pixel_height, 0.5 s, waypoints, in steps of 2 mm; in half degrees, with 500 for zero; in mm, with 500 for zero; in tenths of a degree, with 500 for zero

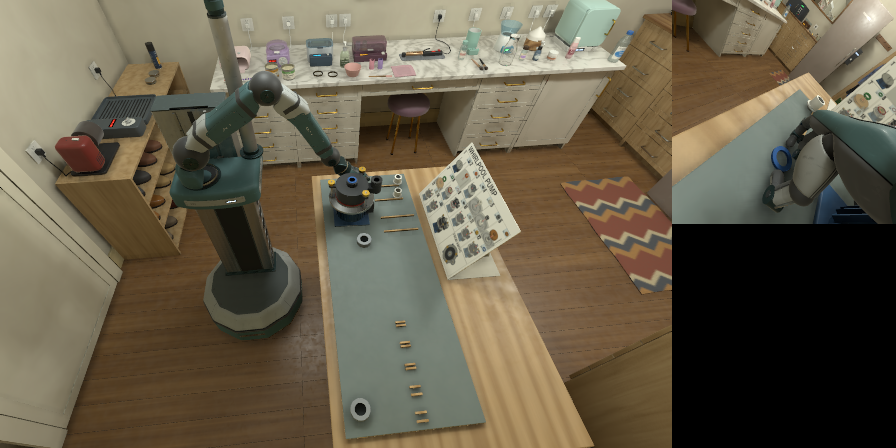R 81 1031 1029, 0 100 0, 97 0 23, 26, tips 16 18 107, 16 75 108, 6 44 74. Base. Camera 1921, 0 78 63, 100 0 0

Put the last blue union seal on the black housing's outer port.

R355187443500500500501t500500500i500501500m500500500
